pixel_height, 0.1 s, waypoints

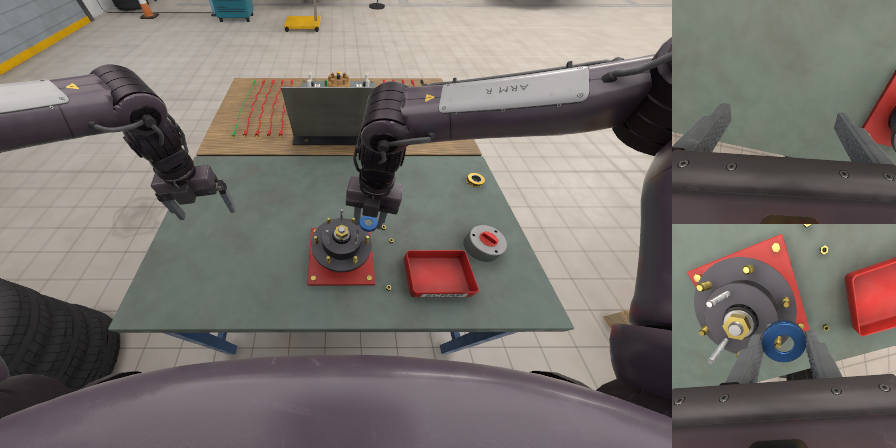R 81 477 338, 1 100 0, 97 0 -23, 44. L -320 469 365, 0 100 0, 98 0 18, 110. Base. Head 0 55. Camera 685, 0 82 57, 100 0 0

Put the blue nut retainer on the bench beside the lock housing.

R400232187500522500490 L205210216500500500500 B500500500 E501500
